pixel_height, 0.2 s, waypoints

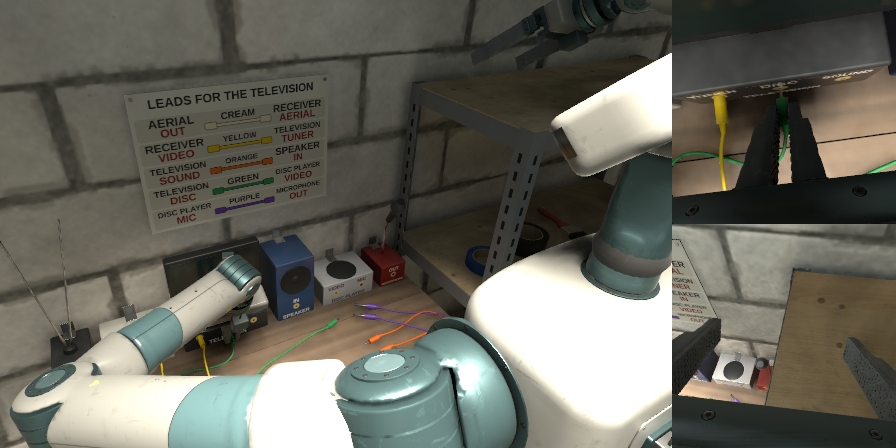R 332 196 959, -51 59 62, 83 14 54, 128. L -212 775 775, -19 91 37, 88 -1 47, 10. Base. Camera 817, 2 52 85, 100 -3 0

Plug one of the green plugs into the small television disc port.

R500058621 L229331043501500500490 B500500500
